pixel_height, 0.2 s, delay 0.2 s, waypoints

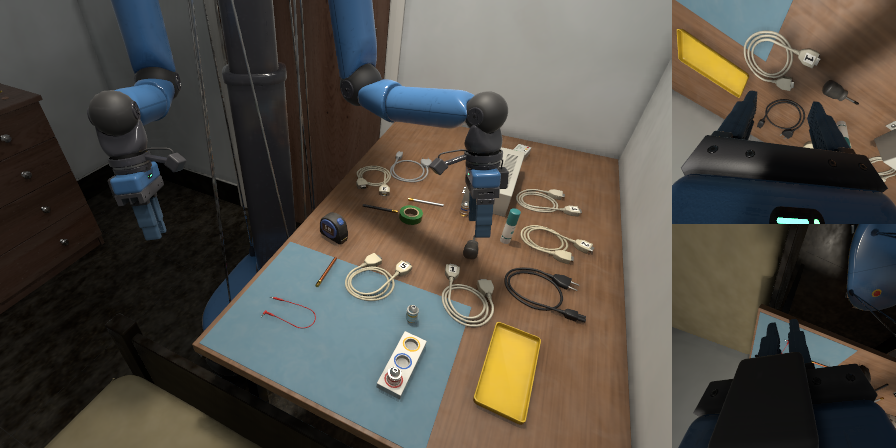R -349 510 599, 12 96 -24, -3 25 97, 16. L 297 530 648, 10 96 -25, 14 24 96, 68. Base. Camera 692, 0 64 77, 100 0 0

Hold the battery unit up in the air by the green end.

R165236181500454510500 L515206169513537482500 B500500500
